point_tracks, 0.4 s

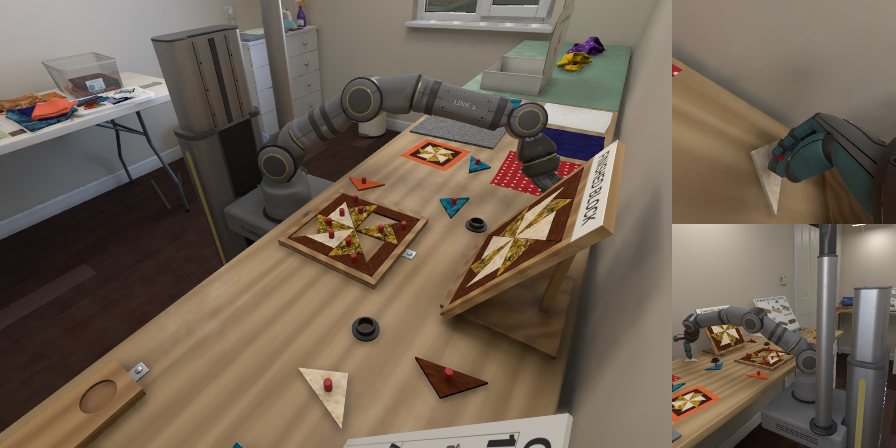R 432 4 688, 5 79 61, 55 48 -68, 5, tips 13 29 104, 17 45 105, 4 48 105. Base. Camera 462, -5 -79 -60
0: (572.4, 172.3, 0.615)
1: (544.2, 222.1, 0.697)
2: (556.5, 228.3, 0.680)
3: (0.013, 0.029, 0.104)
4: (0.017, 0.045, 0.105)
5: (0.004, 0.048, 0.105)
base: (0.000, 0.000, 0.000)

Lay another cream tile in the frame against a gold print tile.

0: (566.9, 159.5, 0.612)
1: (540.4, 211.6, 0.691)
2: (550.1, 216.3, 0.678)
3: (0.013, 0.033, 0.103)
4: (0.017, 0.043, 0.104)
5: (0.004, 0.046, 0.104)
